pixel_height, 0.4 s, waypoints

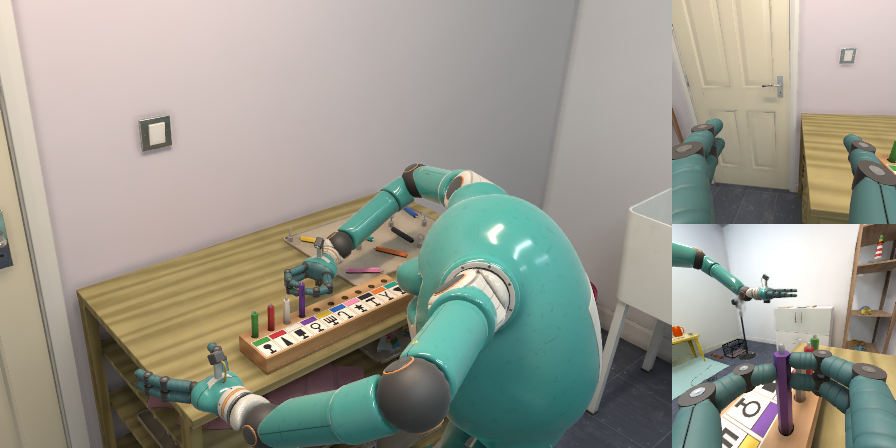R -62 860 1363, -39 4 -92, -92 -1 39, 10, tips 0 -14 128, 12 12 129, -12 12 130. L -257 772 979, -72 5 70, 70 6 71, 126, tips 0 75 145, 12 -74 147, -12 -74 147. Base. Camera 977, 1 45 89, 100 -3 0

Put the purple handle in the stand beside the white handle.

R299299095500500500490t500513492i500490495m500490495 L178363205 B500500500
